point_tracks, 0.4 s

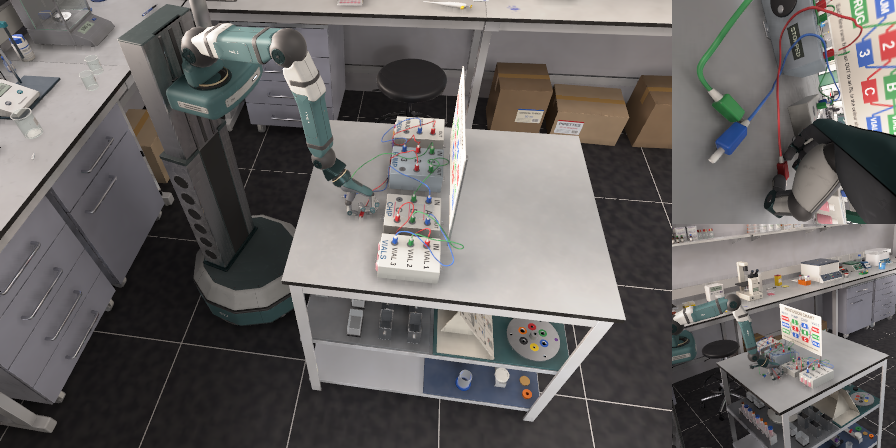R 87 -25 1559, 6 94 34, 100 -6 -1, 14, tips 17 26 106, 17 68 107, 6 43 74. Base. Camera 1173, -5 -65 -76
0: (359.9, 180.1, 1.519)
1: (356.3, 215.7, 1.559)
2: (366.6, 215.0, 1.559)
3: (0.017, 0.026, 0.106)
4: (0.017, 0.068, 0.107)
5: (0.006, 0.043, 0.074)
base: (0.000, 0.000, 0.000)

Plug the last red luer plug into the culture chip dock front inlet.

0: (359.9, 180.0, 1.518)
1: (357.4, 215.6, 1.559)
2: (365.6, 215.0, 1.559)
3: (0.018, 0.031, 0.106)
4: (0.018, 0.064, 0.107)
5: (0.006, 0.043, 0.075)
